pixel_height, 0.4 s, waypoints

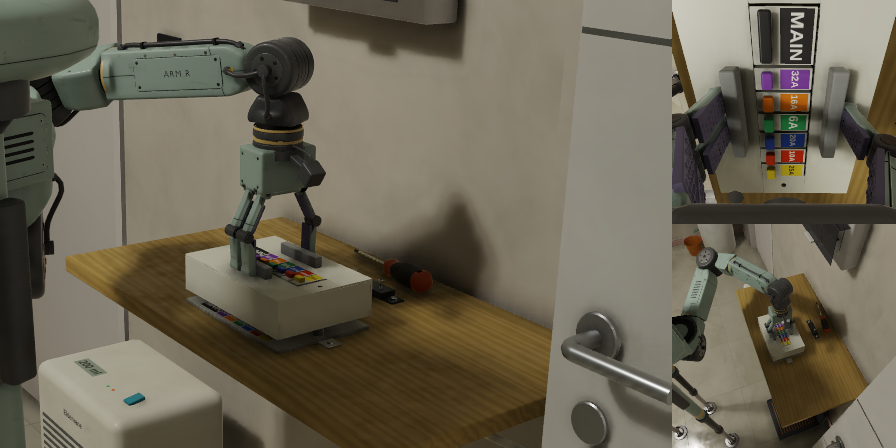R -62 461 1372, 0 100 0, 79 0 61, 89. Base. Camera 543, 1 29 96, 100 -3 0

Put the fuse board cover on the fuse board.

R275265068500500500489 B500500500
